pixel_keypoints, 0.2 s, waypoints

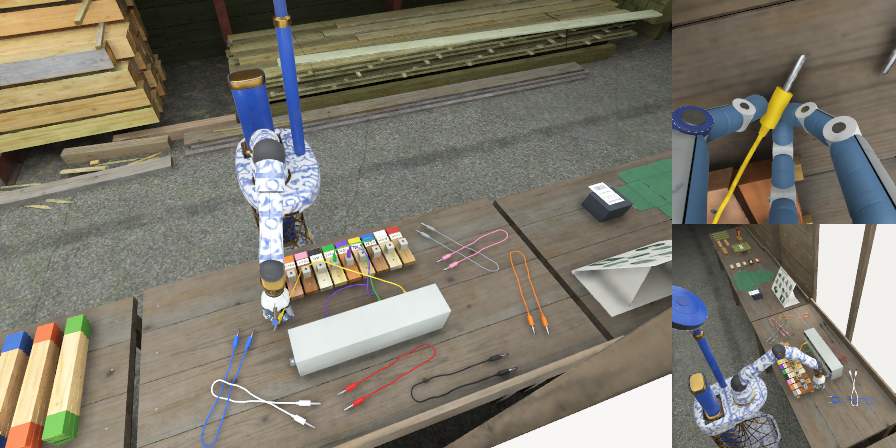R -196 306 1150, -6 70 71, -92 -31 23, 8, tips 0 -24 146, 6 2 147, -6 2 147. Base. Camera 1092, -3 -64 -77

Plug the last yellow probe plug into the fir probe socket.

R439604500446637499436631501t500517493i477488483m523488483 B500500500
